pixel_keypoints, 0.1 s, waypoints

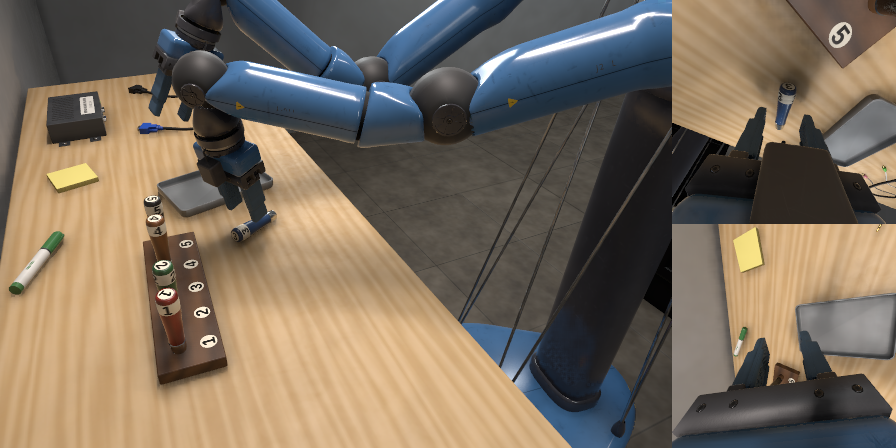R -283 -196 854, -45 80 40, 68 2 73, 43. L -147 -30 808, 13 71 70, -79 -35 51, 47. Camera 490, 1 -83 -56

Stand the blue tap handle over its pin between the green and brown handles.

R358229500 L390398514396475512425497513
